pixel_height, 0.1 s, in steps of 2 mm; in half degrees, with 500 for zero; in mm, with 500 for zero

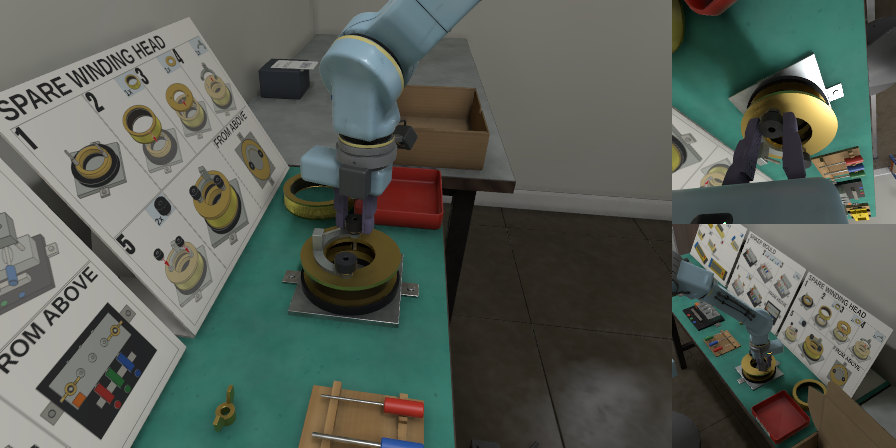R 34 316 470, 0 100 0, 91 0 -41, 24. Camera 1171, 0 56 83, 100 1 0

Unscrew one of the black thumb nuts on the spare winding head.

R364221428500501500476
